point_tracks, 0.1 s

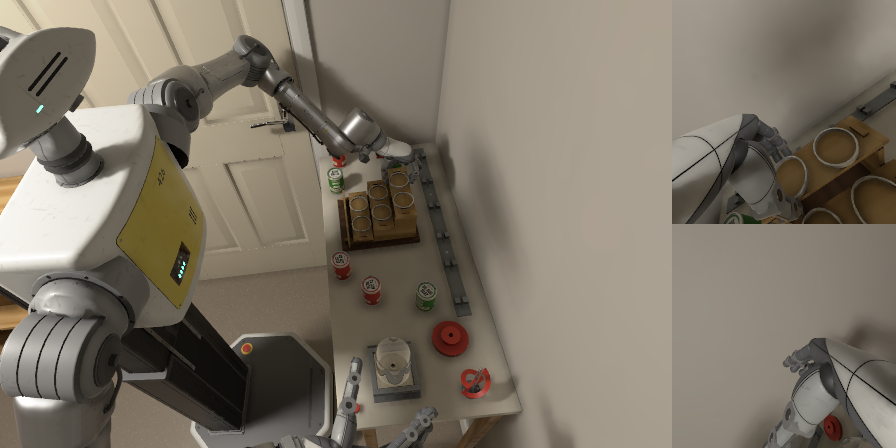R 80 239 598, 53 -72 45, 82 57 -5, 104, tips 9 -10 133, 25 112 135, 7 113 135, -11 113 131. L 198 -137 1260, 15 63 76, -99 12 9, 56, tips 11 -6 134, 26 -79 136, 7 -79 136, -11 -41 63. Base. Camera 1894, -11 -59 -80
0: (347.3, 472.6, 0.544)
1: (355.3, 364.5, 0.602)
2: (426.5, 415.8, 0.595)
3: (0.009, -0.010, 0.133)
4: (0.025, 0.112, 0.135)
5: (0.007, 0.113, 0.135)
6: (-0.011, 0.113, 0.131)
10: (399.1, 147.1, 1.169)
11: (387.8, 179.4, 1.264)
12: (413.2, 176.0, 1.257)
13: (0.011, -0.006, 0.134)
14: (0.026, -0.079, 0.136)
15: (0.007, -0.079, 0.136)
16: (-0.011, -0.041, 0.063)
base: (0.000, 0.000, 0.000)

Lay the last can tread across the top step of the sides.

0: (347.1, 472.5, 0.544)
1: (355.2, 364.5, 0.602)
2: (426.4, 415.8, 0.595)
10: (399.1, 145.6, 1.164)
11: (386.7, 178.2, 1.259)
12: (414.2, 174.5, 1.252)
13: (0.011, -0.003, 0.134)
14: (0.026, -0.085, 0.136)
15: (0.007, -0.085, 0.136)
16: (-0.011, -0.041, 0.064)
